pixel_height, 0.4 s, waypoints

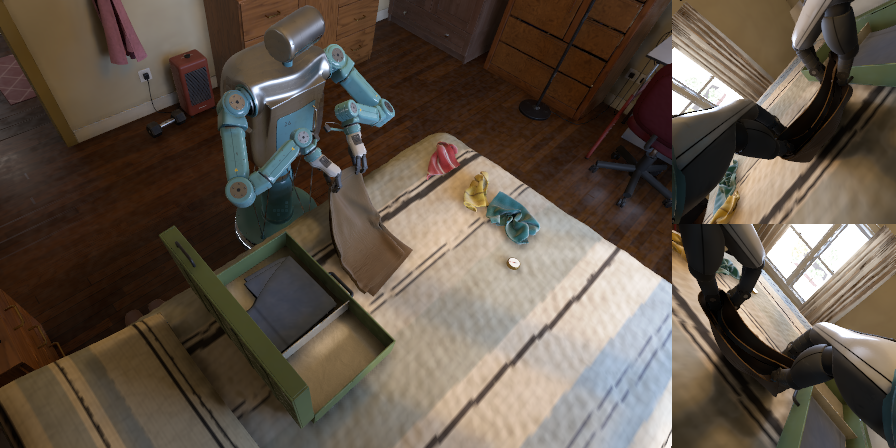R 74 1158 1071, 15 98 -11, 82 -18 -54, 0, tips 16 41 125, 24 55 126, 4 58 125. L 165 1158 1173, 9 98 -17, -46 19 87, 0, tips 15 -48 124, 22 -61 127, 4 -62 124. Base. Camera 1409, 6 79 61, 100 -7 0

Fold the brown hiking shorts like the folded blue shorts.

R333177302498500496499t501521491i496484493m500494497 L357158302500500500500t502483493i498517494m500503499 B500500500
